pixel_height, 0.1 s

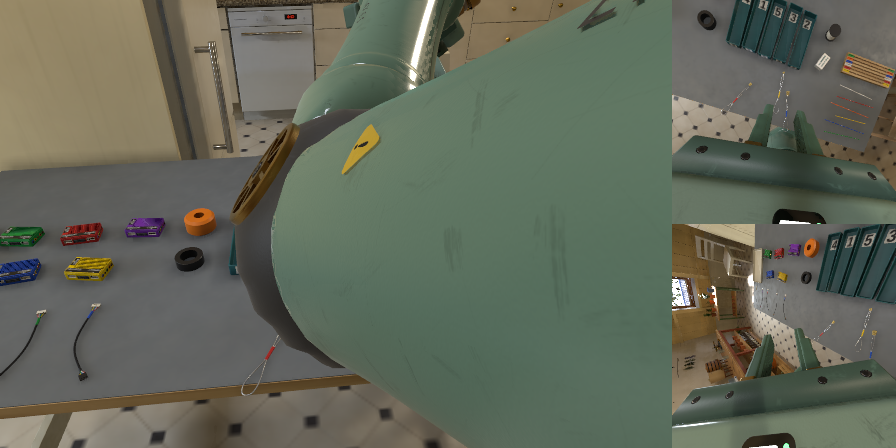R 35 157 588, -78 63 -3, 56 72 41, 30. L 47 239 483, -8 93 37, 98 0 20, 30. Camera 556, -1 58 81, 100 2 0

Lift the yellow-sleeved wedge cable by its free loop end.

R363076380500500500500 L375167298500500500500
